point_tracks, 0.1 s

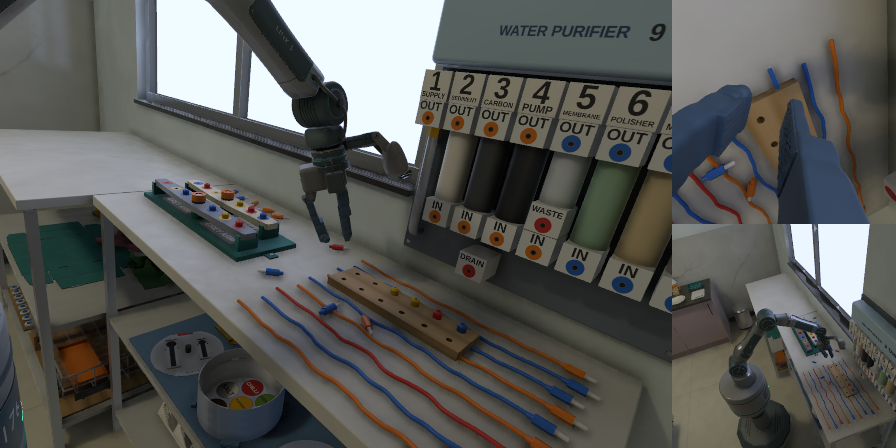R 13 19 760, 17 92 37, 98 -20 6, 27. Base. Camera 1197, 15 -93 -33
0: (331.5, 174.7, 0.716)
1: (330.2, 235.1, 0.759)
2: (353.3, 230.3, 0.761)
base: (0.000, 0.000, 0.000)

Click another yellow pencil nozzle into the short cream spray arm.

0: (360.0, 189.4, 0.685)
1: (356.5, 251.8, 0.726)
2: (380.9, 247.6, 0.726)
